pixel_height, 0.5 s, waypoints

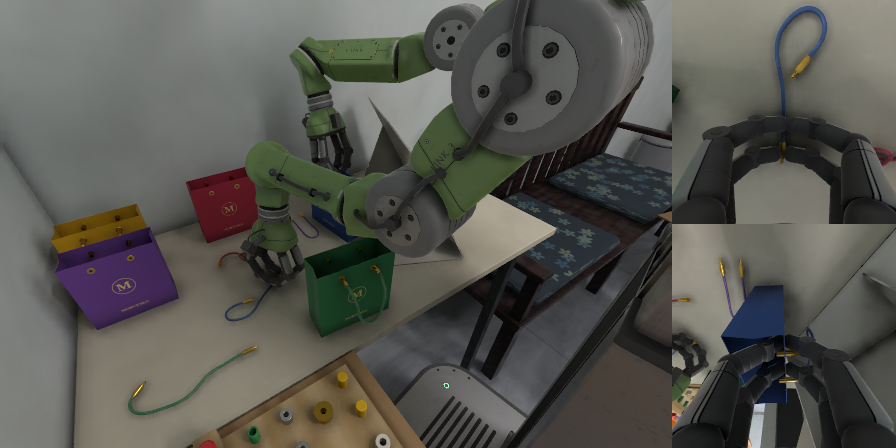R -7 367 726, 20 95 -24, 77 0 64, 0, tips 19 -5 146, 18 6 146, -18 7 146, -18 -6 147. L -138 504 487, -8 99 -15, -89 0 46, 0, tips 18 8 131, 18 -4 131, -18 -11 130, -18 8 130. Base. Camera 509, -1 59 81, 100 2 0

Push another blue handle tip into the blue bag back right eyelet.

R335170141500500500500t500518490i500473483m500482491r500518491 L282274000516517490500t501494496i500510493m500510494r500490494 B500500500
